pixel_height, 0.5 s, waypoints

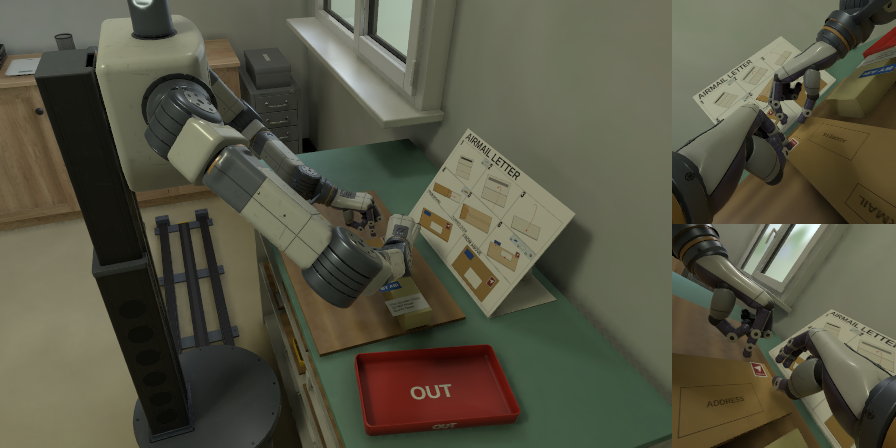R 167 782 1001, 12 79 60, 22 -61 76, 20, tips 15 29 125, 24 64 126, 7 64 126, -10 40 66, -21 39 59. L 111 793 1038, 49 86 -14, -85 51 14, 0, tips 21 -44 80, 18 -46 124, 7 -44 74, -10 -40 66, -23 -38 59. Base. Camera 854, 1 60 80, 100 -2 0

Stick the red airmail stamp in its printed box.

R396239070493530502501t501500500m500500500r500500500l501500499 L374229065496541492500t500500500i500499500m500500500r500500500l500500500 B500500500
